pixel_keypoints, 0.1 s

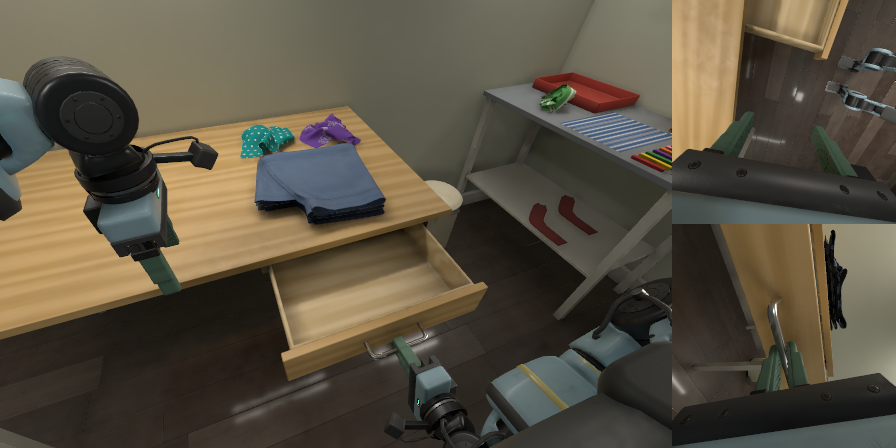R 124 238 590, -31 -44 84, -9 -87 -49, 10. L -225 49 410, 0 74 68, 38 63 -68, 77. Base. Head -20 43. Camera 1286, 0 -73 -68

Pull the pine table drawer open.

R604780482565696481565685489 L293444495334595496334517497 B500500500
